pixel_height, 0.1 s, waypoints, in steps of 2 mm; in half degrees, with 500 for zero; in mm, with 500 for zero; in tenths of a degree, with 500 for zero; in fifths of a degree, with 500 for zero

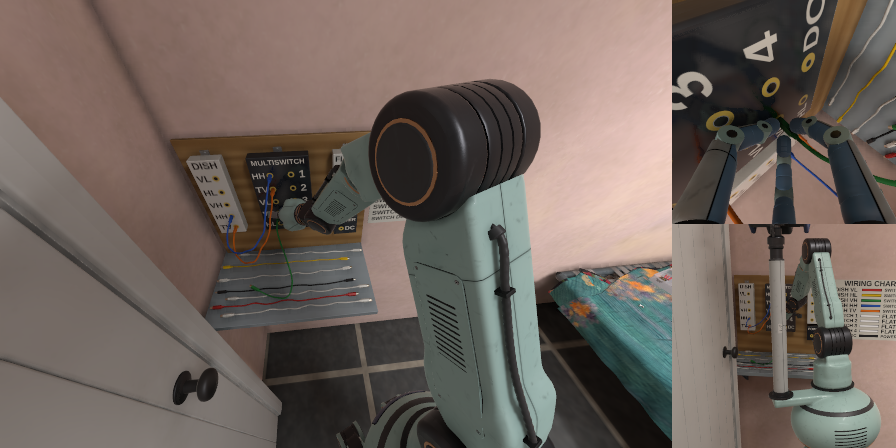R -178 475 542, -60 53 59, -39 45 -80, 14, tips 0 -14 147, 13 9 147, -13 7 147. Base. Head -25 43. Camera 1544, 0 69 73, 100 0 0

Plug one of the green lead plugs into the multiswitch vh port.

R280215536499499499505t500497500i502501499m498501499 B500500500 E501500
